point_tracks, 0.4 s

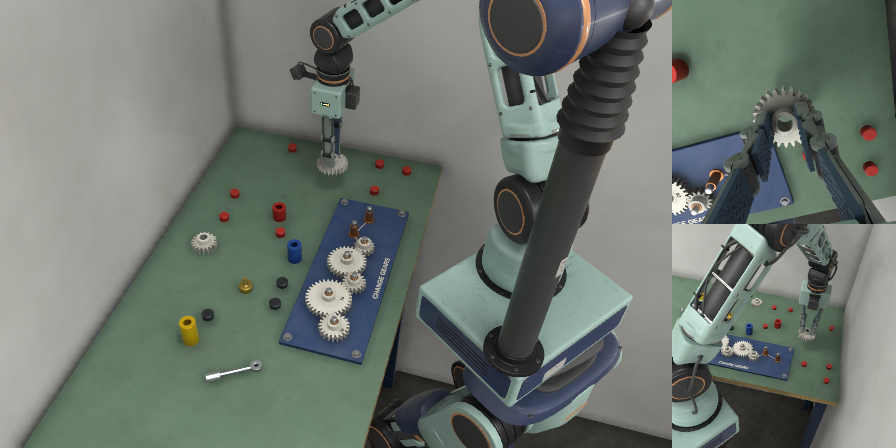R -9 -149 1430, -2 71 70, 30 -67 68, 24. Camera 992, 2 -71 -70
0: (331.5, 103.7, 1.346)
1: (327.2, 158.0, 1.415)
2: (333.6, 145.4, 1.445)

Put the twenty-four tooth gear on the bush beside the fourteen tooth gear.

0: (347.4, 131.7, 1.269)
1: (343.9, 184.1, 1.346)
2: (347.1, 177.9, 1.360)
